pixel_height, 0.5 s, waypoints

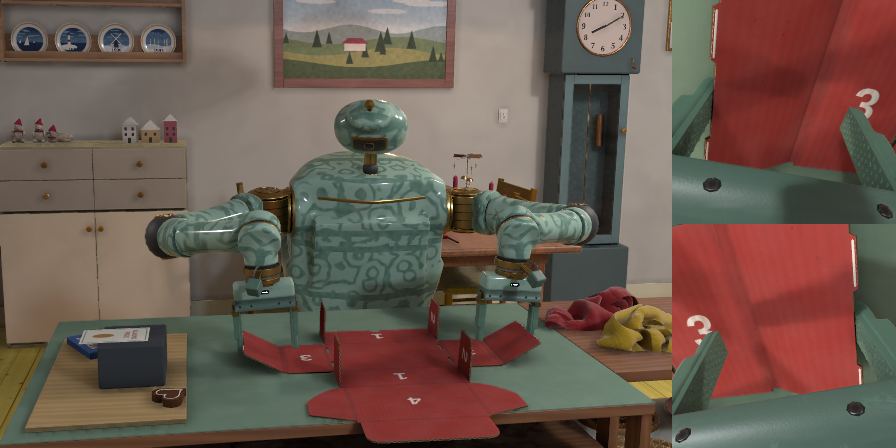R -125 512 1549, 7 100 0, -99 7 -14, 90. L 332 511 1611, -7 100 -2, -99 -7 -13, 90. Base. Camera 545, 0 18 98, 100 -1 0

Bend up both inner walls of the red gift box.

R274326066501497492499 L496333033500498502499 B500500500
